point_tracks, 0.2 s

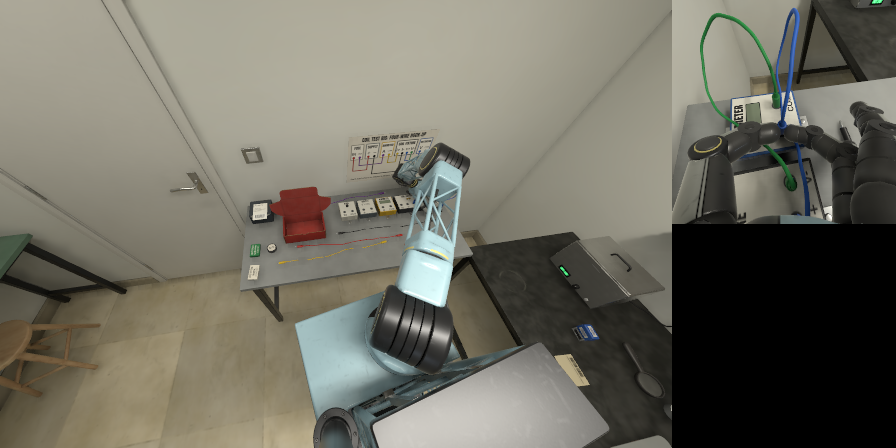R 555 -146 1308, 75 42 51, -5 81 -59, 3, tips 0 -17 159, 30 95 176, 0 10 161, -30 98 175. Camera 1026, 0 -60 -80
0: (418.4, 187.8, 1.247)
1: (429.6, 196.5, 1.315)
2: (430.4, 199.5, 1.301)
3: (0.000, -0.017, 0.159)
4: (0.030, 0.095, 0.176)
5: (0.000, 0.010, 0.161)
6: (-0.030, 0.098, 0.175)

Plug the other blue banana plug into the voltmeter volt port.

0: (417.7, 189.2, 1.255)
1: (428.9, 198.1, 1.322)
2: (429.6, 200.7, 1.310)
3: (0.000, 0.002, 0.147)
5: (0.000, -0.018, 0.141)
